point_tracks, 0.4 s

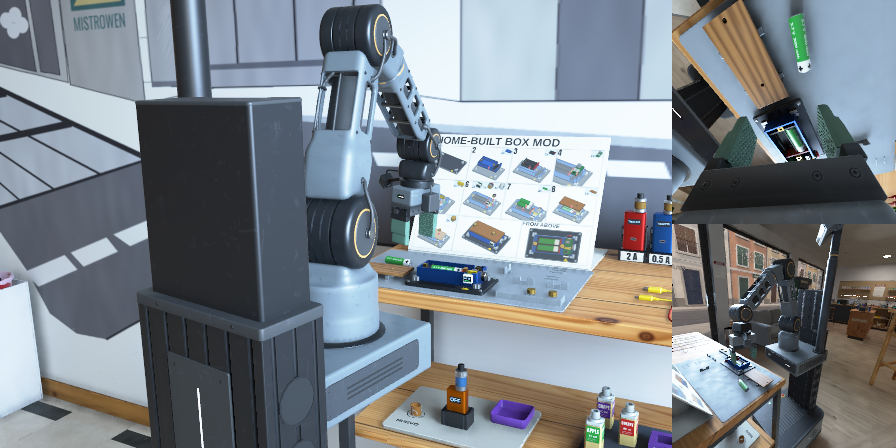R 161 21 1464, -2 96 27, 71 -17 68, 76. Base. Camera 1281, -3 -98 -21
0: (416.1, 176.1, 1.431)
1: (397.9, 237.2, 1.431)
2: (427.2, 228.8, 1.496)
base: (0.000, 0.000, 0.000)

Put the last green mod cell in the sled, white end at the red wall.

0: (413.1, 174.2, 1.468)
1: (405.3, 235.1, 1.447)
2: (403.1, 225.0, 1.540)
